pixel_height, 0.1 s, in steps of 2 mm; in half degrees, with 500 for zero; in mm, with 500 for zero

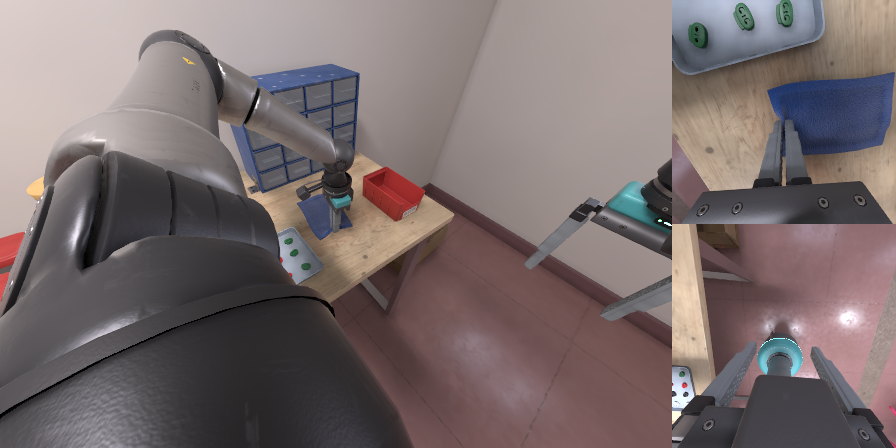R 316 273 150, 0 100 0, 58 0 -82, 80. L -3 467 435, -3 100 6, -44 -7 89, 3. Camera 1262, 0 72 69, 100 0 0

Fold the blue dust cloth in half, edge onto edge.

R570282494 L333227396499500500497
